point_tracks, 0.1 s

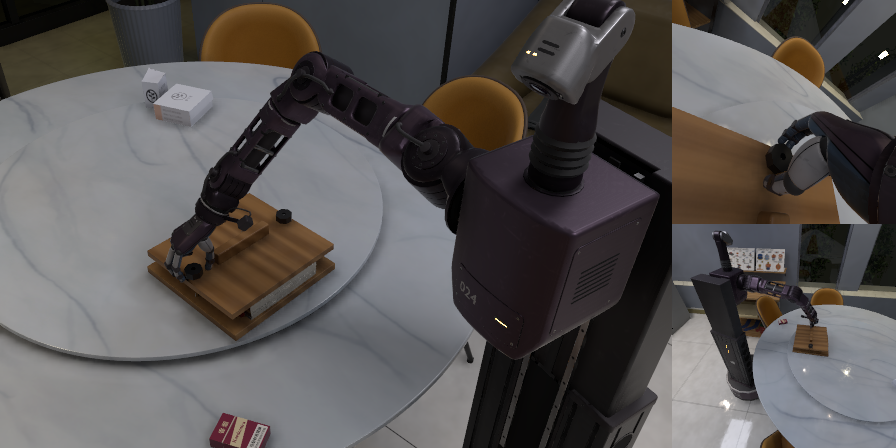R -276 90 1355, -2 77 63, -87 29 -39, 42, tips 13 12 104, 20 66 105, 5 66 105, -8 34 55, -18 33 50. Base. Camera 1020, 2 -77 -63
0: (185.8, 221.2, 1.279)
1: (208.2, 264.1, 1.367)
2: (177.7, 274.3, 1.343)
3: (0.013, 0.012, 0.104)
4: (0.020, 0.066, 0.105)
5: (0.005, 0.066, 0.105)
6: (-0.008, 0.034, 0.055)
7: (-0.018, 0.033, 0.050)
base: (0.000, 0.000, 0.000)

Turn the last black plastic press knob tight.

0: (185.7, 221.2, 1.279)
1: (201.5, 266.3, 1.362)
2: (184.4, 272.0, 1.348)
3: (0.013, 0.024, 0.105)
4: (0.020, 0.056, 0.105)
5: (0.005, 0.056, 0.105)
7: (-0.018, 0.033, 0.049)
